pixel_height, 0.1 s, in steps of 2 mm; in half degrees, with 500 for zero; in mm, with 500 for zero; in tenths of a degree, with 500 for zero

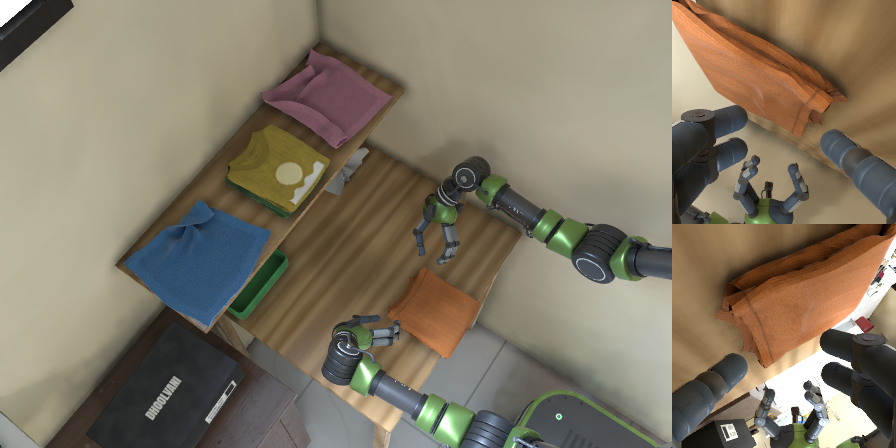R 180 1599 692, -15 65 -75, 73 -44 -52, 46, tips 0 -32 145, 12 31 147, -12 31 146. L 54 1609 515, 67 59 45, -73 44 52, 46, tips 0 32 145, 12 -31 147, -12 -31 147. Base. Camera 2493, -4 90 44, 100 4 0

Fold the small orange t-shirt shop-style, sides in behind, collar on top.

R432252449500500500499t500500500i500500500m500500500 L383323443500500500499t500500500i500500500m500500500 B500500500
